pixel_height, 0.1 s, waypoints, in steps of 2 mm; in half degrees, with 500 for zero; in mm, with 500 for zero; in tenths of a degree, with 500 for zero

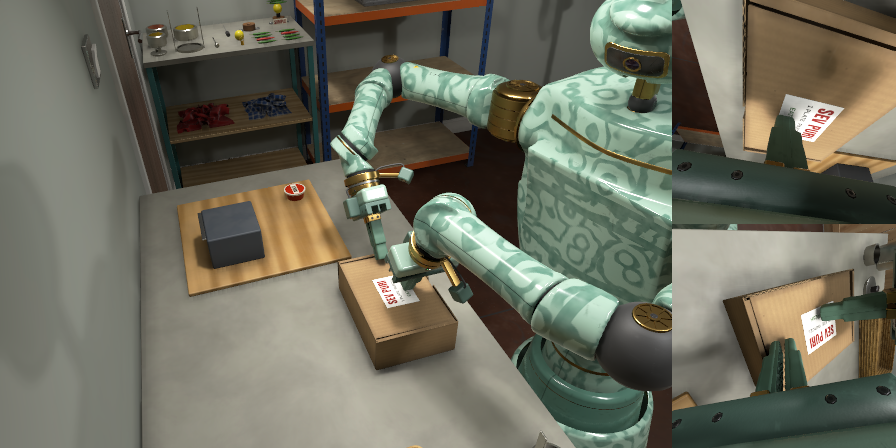R 60 632 786, 21 76 -61, 24 -65 -72, 5. L 102 634 703, -17 90 40, -95 -4 -32, 0. Base. Camera 1575, -2 58 81, 100 4 0

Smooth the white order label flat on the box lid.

R379253470501500499503 L410288472500501499500 B500500500
